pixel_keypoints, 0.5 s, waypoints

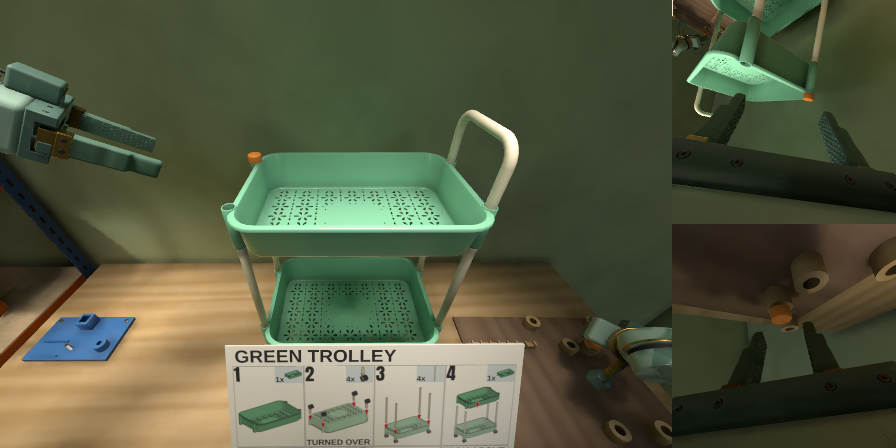R 593 254 561, 47 26 84, -73 -42 54, 43. L -244 -91 325, 68 18 71, -55 -51 66, 84. Base. Head 0 38. Camera 1417, 0 -79 -61

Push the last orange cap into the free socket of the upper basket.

R784685543 L157321499 B500500500
